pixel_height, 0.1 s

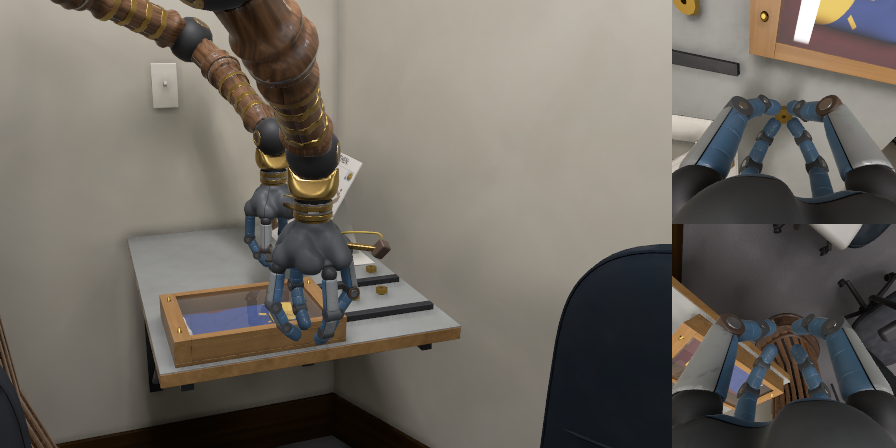R -32 464 983, 0 100 0, -89 0 -45, 38, tips 0 -29 179, 28 0 179, 0 29 179, -29 0 179. L -131 515 1436, 1 100 0, -23 0 -97, 20, tips 0 19 178, 20 0 178, 0 -21 178, -20 0 178. Base. Camera 587, 0 29 96, 100 -1 0

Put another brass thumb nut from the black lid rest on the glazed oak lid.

R322315120499502500501i500500500m500500500r500500500 L266250104500502501485t500482489i473502483m502527483r527499484 B500500500
